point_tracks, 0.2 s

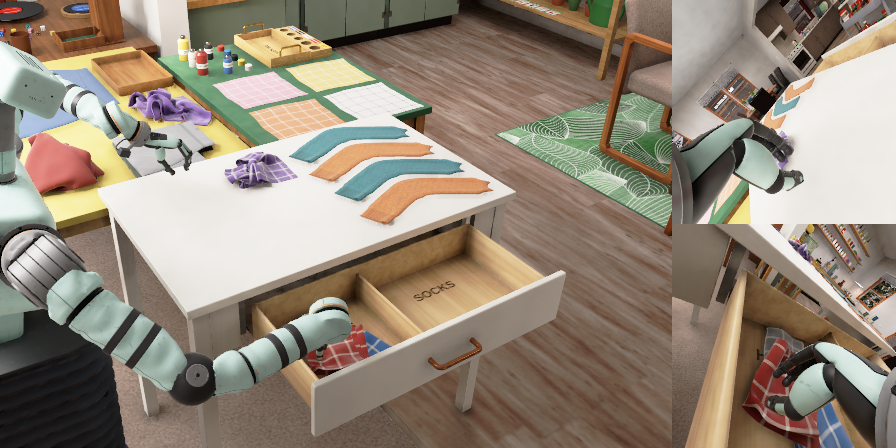R -36 275 1582, -11 82 56, 7 -56 83, 22, tips 10 22 104, 21 57 107, 3 57 106. L -394 -139 1822, 23 77 60, -92 37 -11, 23, tips 13 -22 105, 18 -57 105, 3 -57 105. Base. Camera 1853, 2 -84 -55
0: (323.8, 307.7, 1.514)
1: (317.5, 356.2, 1.564)
2: (319.1, 342.5, 1.599)
3: (0.010, 0.022, 0.104)
4: (0.021, 0.057, 0.107)
5: (0.003, 0.057, 0.106)
10: (159.8, 126.9, 1.751)
11: (169.8, 170.5, 1.820)
12: (185.9, 164.4, 1.825)
13: (0.013, -0.022, 0.105)
14: (0.018, -0.057, 0.105)
15: (0.003, -0.057, 0.105)
base: (0.000, 0.000, 0.000)

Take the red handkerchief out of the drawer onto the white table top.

0: (322.3, 310.3, 1.511)
1: (316.6, 359.1, 1.561)
2: (318.2, 343.9, 1.598)
3: (0.011, 0.020, 0.104)
4: (0.019, 0.059, 0.106)
5: (0.003, 0.058, 0.105)
10: (159.9, 127.0, 1.751)
11: (169.9, 170.6, 1.820)
12: (185.9, 164.5, 1.825)
15: (0.003, -0.058, 0.105)
